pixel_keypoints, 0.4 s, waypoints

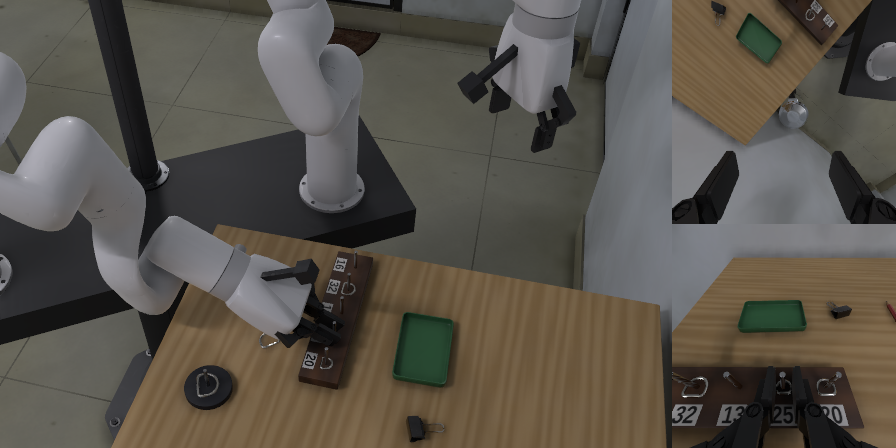R -17 154 1182, 84 49 22, -24 70 -67, 17. L 252 -139 1076, -2 72 69, -45 -63 64, 89. Camera 1009, 0 -69 -73

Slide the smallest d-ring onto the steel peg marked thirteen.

R418581487490627486486651490 L700232500
